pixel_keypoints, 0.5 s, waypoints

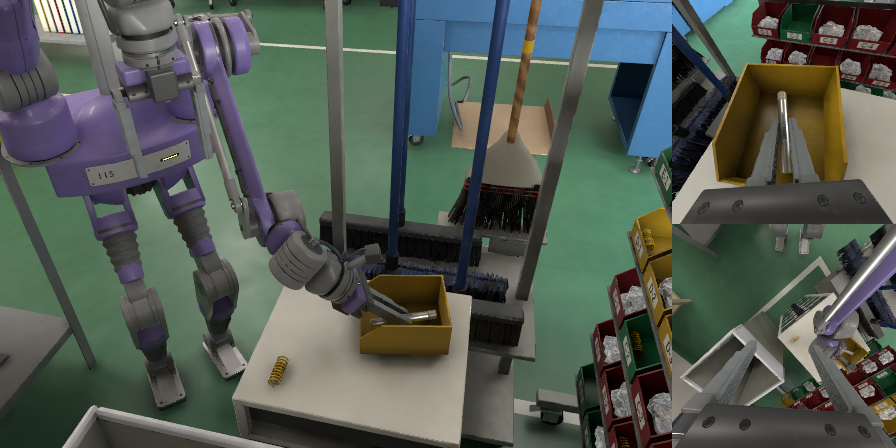R -219 -89 752, 2 80 60, 86 -33 40, 80. L 116 164 981, 73 45 51, 17 60 -78, 13. Camera 751, -2 -80 -60

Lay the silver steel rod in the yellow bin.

R319274500 L516603506568656500561627511
